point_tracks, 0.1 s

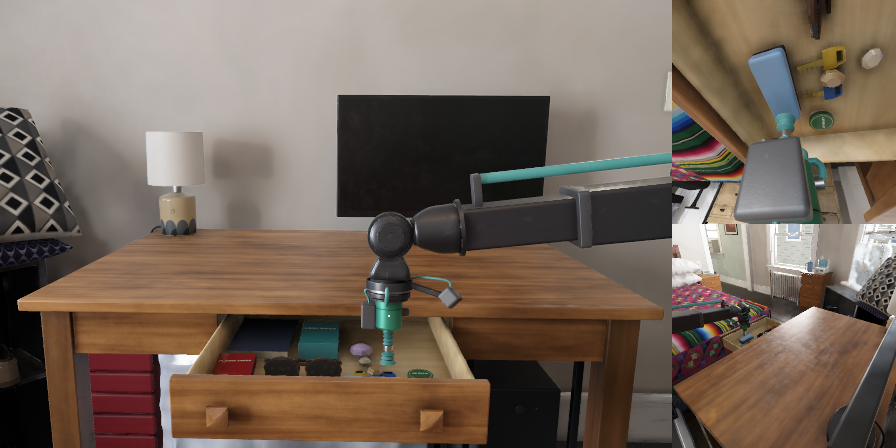R 78 209 785, -1 100 5, 7 -5 100, 40. Camera 395, 1 -99 -17
0: (388.3, 282.7, 0.778)
1: (387.3, 368.3, 0.755)
2: (386.2, 355.6, 0.815)

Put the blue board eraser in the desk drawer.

0: (388.7, 252.3, 0.773)
1: (387.5, 337.5, 0.752)
2: (386.5, 326.3, 0.812)
